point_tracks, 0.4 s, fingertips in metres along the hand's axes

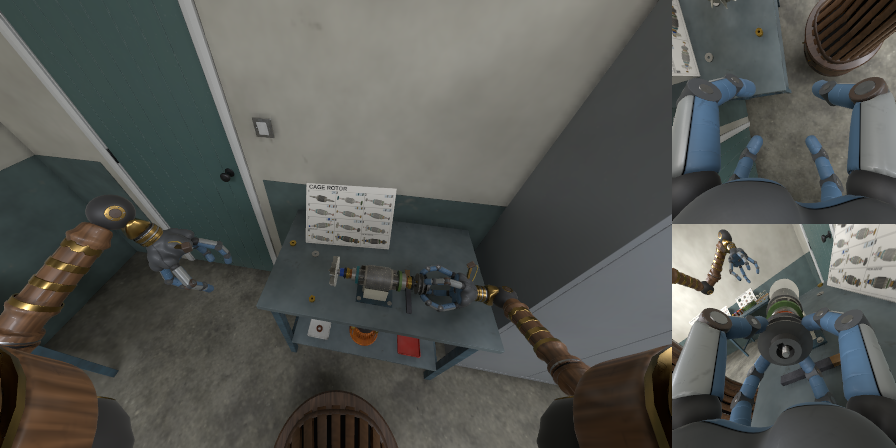R 339 234 857, -98 -13 12, 4 50 86, 70, tips 0 -43 177, 46 1 178, 0 46 178, -44 1 178. L -398 150 702, 42 63 66, 38 53 -76, 111, tips 0 65 179, 66 0 179, 0 -65 179, -66 0 179. Base. Head 0 46. Camera 896, 0 -69 -72
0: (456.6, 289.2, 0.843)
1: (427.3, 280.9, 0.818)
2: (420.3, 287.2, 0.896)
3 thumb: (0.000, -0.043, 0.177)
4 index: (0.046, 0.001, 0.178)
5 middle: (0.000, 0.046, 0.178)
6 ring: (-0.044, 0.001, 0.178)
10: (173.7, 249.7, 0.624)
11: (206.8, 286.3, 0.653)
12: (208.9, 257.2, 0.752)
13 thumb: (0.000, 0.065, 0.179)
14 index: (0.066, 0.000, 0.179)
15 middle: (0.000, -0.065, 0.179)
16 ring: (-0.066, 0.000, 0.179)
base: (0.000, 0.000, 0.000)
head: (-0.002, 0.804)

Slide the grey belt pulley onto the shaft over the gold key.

0: (453.0, 288.9, 0.843)
1: (423.2, 281.1, 0.824)
2: (417.4, 286.4, 0.889)
3 thumb: (0.000, -0.028, 0.172)
4 index: (0.015, 0.001, 0.164)
5 middle: (0.002, 0.015, 0.165)
6 ring: (-0.017, 0.001, 0.167)
10: (173.5, 249.8, 0.623)
11: (206.7, 286.5, 0.652)
12: (208.8, 257.2, 0.752)
15 middle: (0.000, -0.066, 0.179)
head: (-0.004, 0.807)
